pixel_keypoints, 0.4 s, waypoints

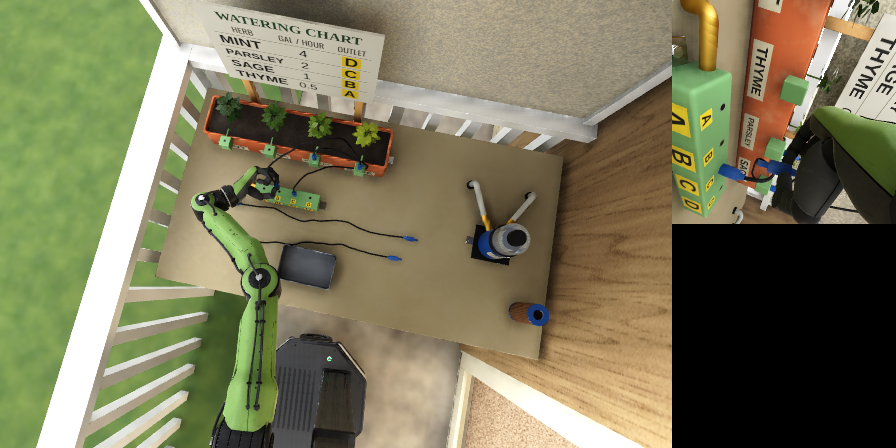R -166 -114 1150, 94 16 29, 12 -98 15, 2, tips 16 34 106, 18 57 109, 6 45 62, -10 43 55. Base. Camera 1234, -1 -16 -99

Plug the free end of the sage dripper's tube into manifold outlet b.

R403429504443444506444439505t502510496i502491495m500499501r500499501 B500500500
